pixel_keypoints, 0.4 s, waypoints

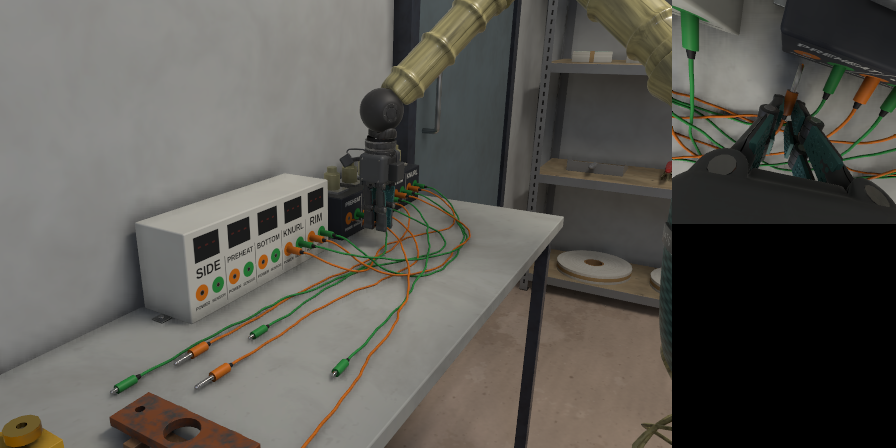R 89 -8 1217, -1 94 33, 54 -27 80, 12. Camera 433, -1 -95 -32

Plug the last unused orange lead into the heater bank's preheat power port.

R539409504534493508539489500
